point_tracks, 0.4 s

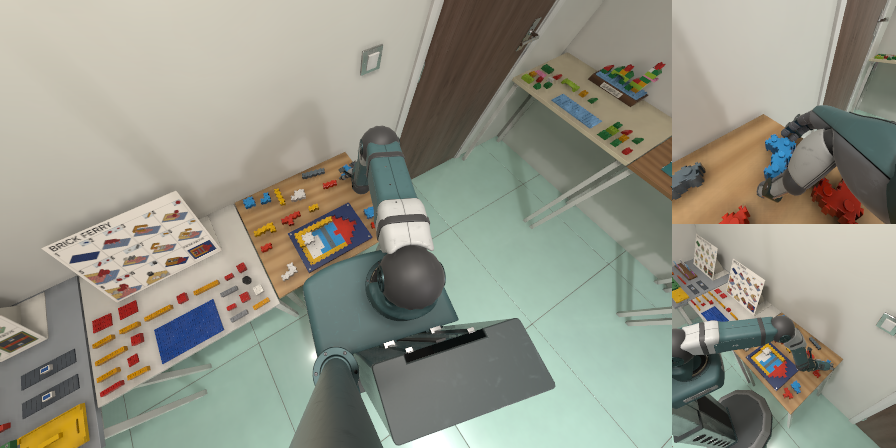R 52 -252 1188, -52 -2 85, 59 -73 34, 76, tips 15 1 124, 22 92 125, 4 92 125. Base. Camera 994, 0 -42 -91
0: (361.0, 166.3, 1.085)
1: (339.9, 177.2, 1.171)
2: (351.4, 164.3, 1.204)
3: (0.015, 0.001, 0.124)
4: (0.022, 0.092, 0.125)
5: (0.004, 0.092, 0.125)
base: (0.000, 0.000, 0.000)

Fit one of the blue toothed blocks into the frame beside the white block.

0: (360.9, 166.0, 1.085)
1: (340.8, 176.3, 1.173)
2: (350.6, 165.1, 1.202)
3: (0.015, 0.010, 0.124)
4: (0.021, 0.086, 0.125)
5: (0.004, 0.087, 0.125)
